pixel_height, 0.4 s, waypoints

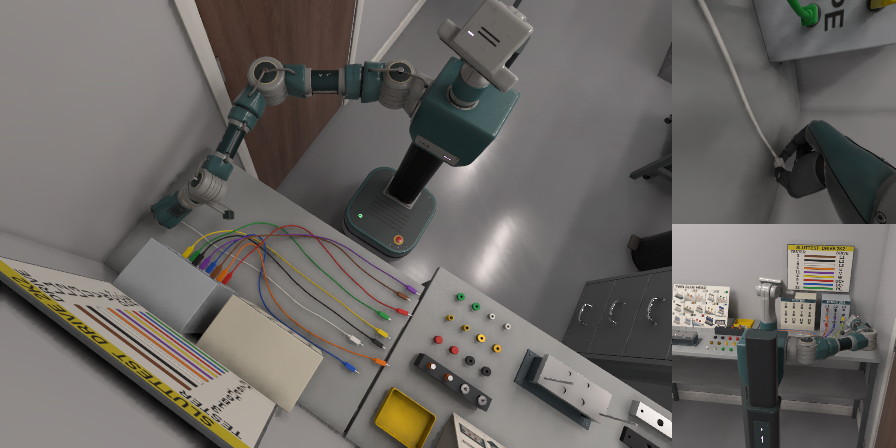R -432 990 332, -56 74 37, -56 -1 -83, 0, tips 14 37 122, 16 59 124, 6 43 67, -10 41 60, -21 40 54. Base. Camera 1003, 6 95 29, 100 -6 0

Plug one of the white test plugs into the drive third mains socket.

R166211013500500500500t504519492i504480491m500501496r500501497l500501497 B500500500
